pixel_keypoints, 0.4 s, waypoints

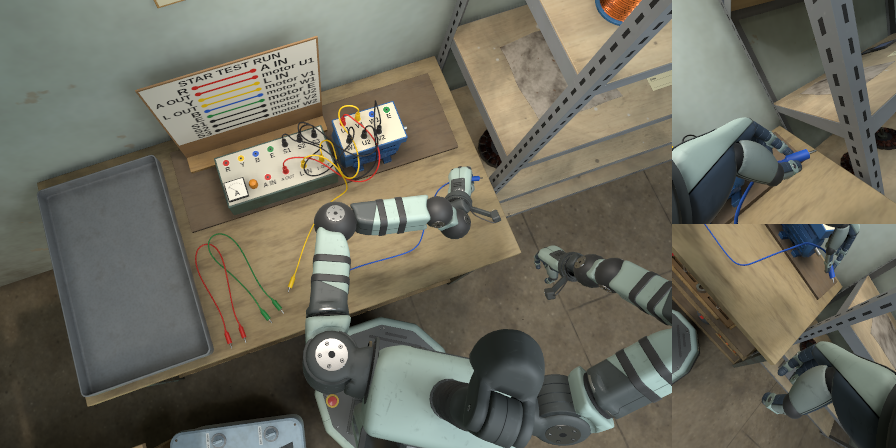R 511 121 1304, 10 53 84, -32 -78 54, 17, tips 12 19 104, 13 60 105, 6 36 62, -8 34 55. L 342 -114 1344, 43 -9 90, 14 99 4, 2, tips 13 -29 104, 13 -50 105, 6 -37 53, -8 -35 48. Base. Camera 2268, 0 -24 -97

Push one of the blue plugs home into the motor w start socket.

R716536499707578502702564498t500500500m500500500r500500500 L611400450617407458618399458t500490497i502510497m500500499r500500500 B500500501
